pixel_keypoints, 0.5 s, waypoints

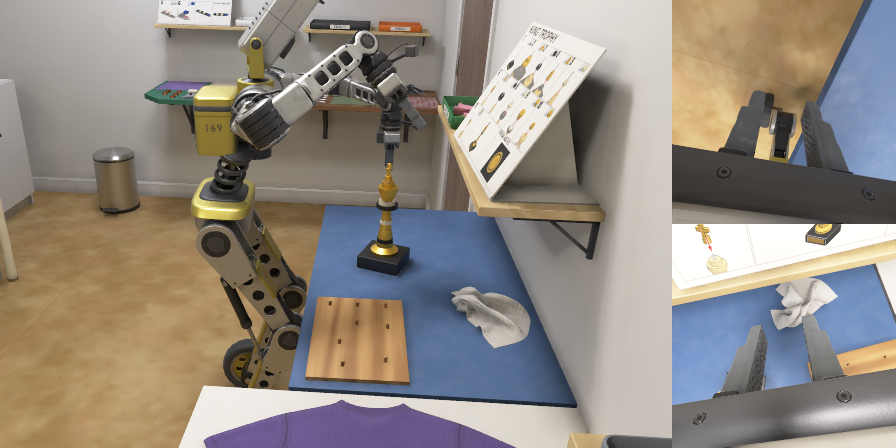R 186 -223 1346, 63 77 9, -13 22 -97, 33. L 173 -194 2000, -2 92 40, 2 40 -92, 33. Base. Camera 751, 2 -91 -41

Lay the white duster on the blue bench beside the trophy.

R552398448589463441580475445 L553361502 B500500500
